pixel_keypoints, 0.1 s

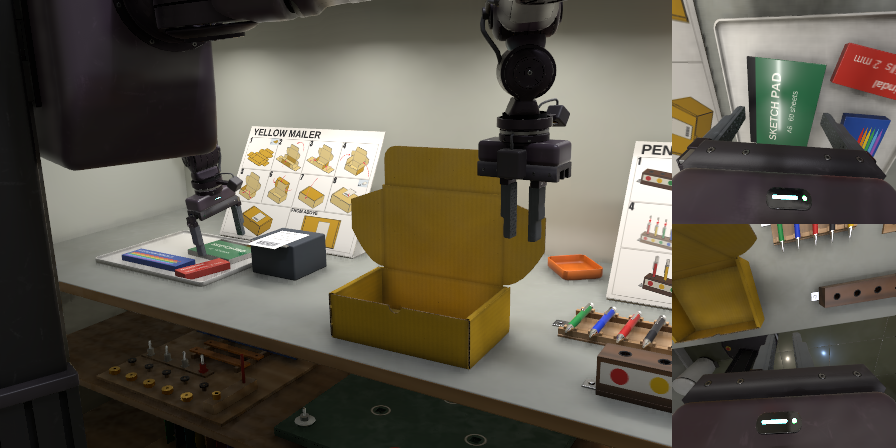R 250 8 939, 5 97 25, 76 12 -63, 24. L -264 37 1615, 16 92 37, -63 38 -68, 110. Base. Camera 1264, -5 -97 -25

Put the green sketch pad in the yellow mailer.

R685375500669504500699511500 L376456504366545504406511503 B500500500
